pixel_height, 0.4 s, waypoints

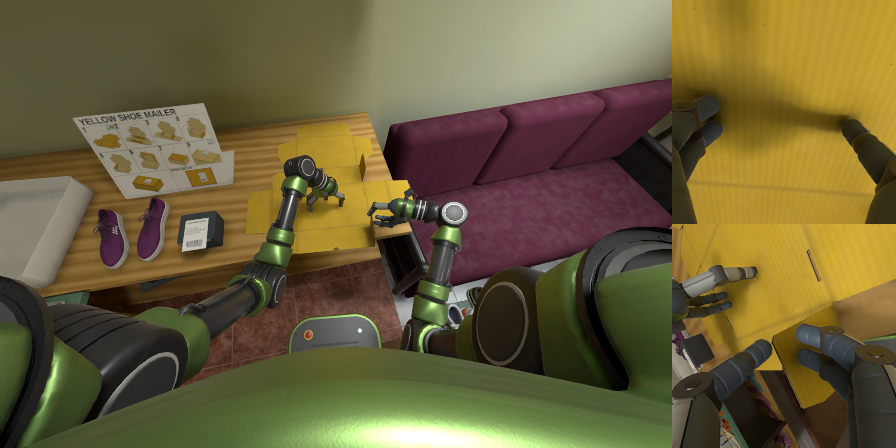R 133 679 377, -63 75 22, 70 67 -25, 20, tips 0 -19 145, 12 18 146, -12 18 147. L -38 758 468, 0 100 1, 99 0 11, 101, tips 0 58 145, 12 -60 146, -12 -60 146. Base. Camera 776, 0 89 46, 100 0 0

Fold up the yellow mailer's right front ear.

R352223052500500501501t500500500i500500500m500498500 L325207006499499501496t500498501i500502501m500503501 B500500500
